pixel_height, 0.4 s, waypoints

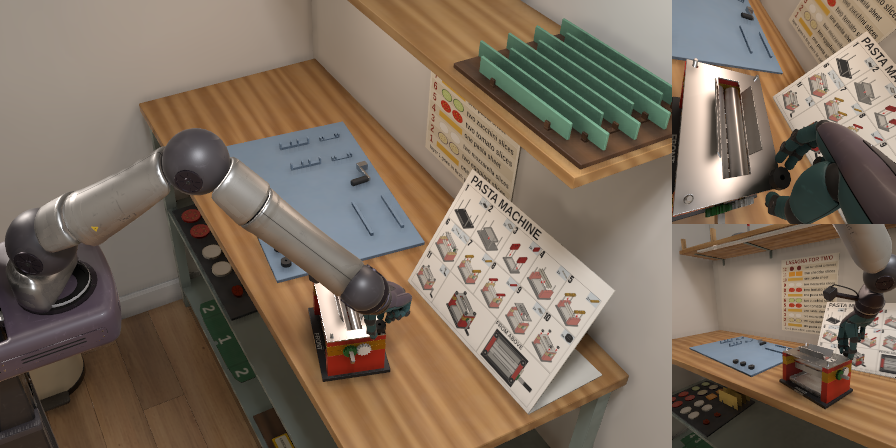R 71 1155 1048, 0 100 -1, 47 1 88, 34, tips 15 22 124, 24 71 125, 6 72 125, -10 40 66, -21 39 59. Base. Camera 1290, -1 65 76, 100 1 0

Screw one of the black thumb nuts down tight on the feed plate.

R379324134501399501501t500499500i500500500r500500499l500500499 B500500500
